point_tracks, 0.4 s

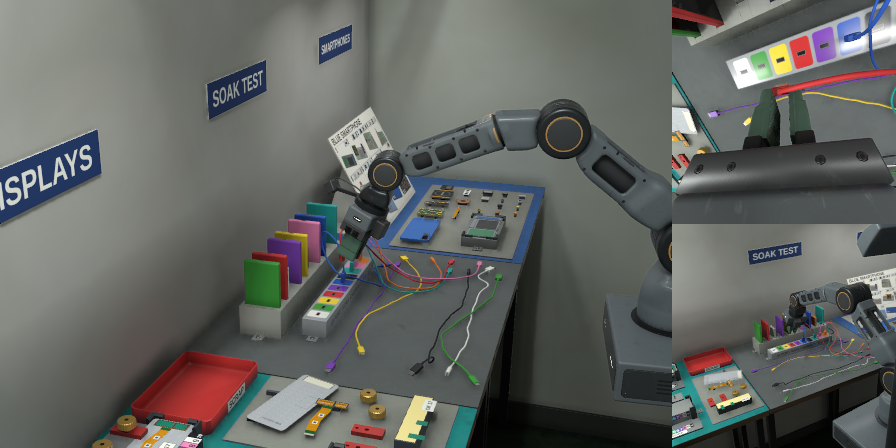R 28 55 1781, -39 85 37, 42 -19 89, 13. Base. Camera 802, 0 -94 -34
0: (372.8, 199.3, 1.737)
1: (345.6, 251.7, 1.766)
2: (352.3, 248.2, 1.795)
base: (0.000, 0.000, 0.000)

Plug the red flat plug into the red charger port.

0: (370.2, 230.5, 1.774)
1: (340.3, 276.4, 1.817)
2: (343.2, 272.8, 1.835)
